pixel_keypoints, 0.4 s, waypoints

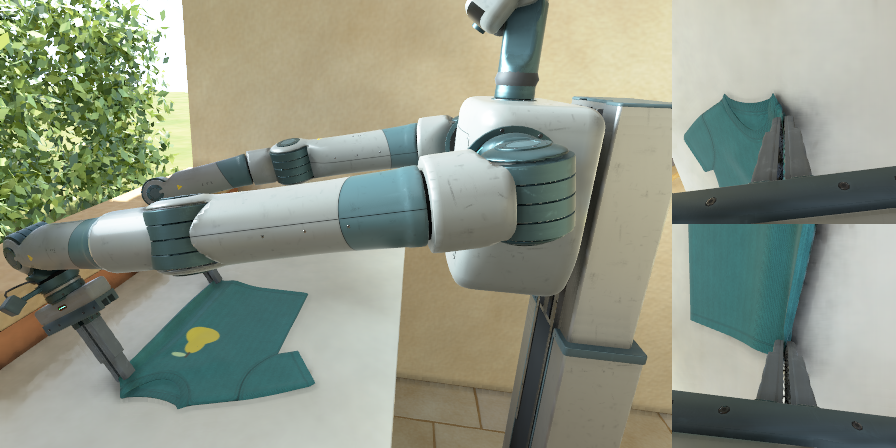R -312 142 1168, 48 86 20, -86 41 29, 3. L -377 261 802, 47 86 19, -86 41 29, 4. Base. Camera 1339, 3 -95 -32

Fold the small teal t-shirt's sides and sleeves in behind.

R354520501385575498371585503 L248634501278723504297711496 B500500500
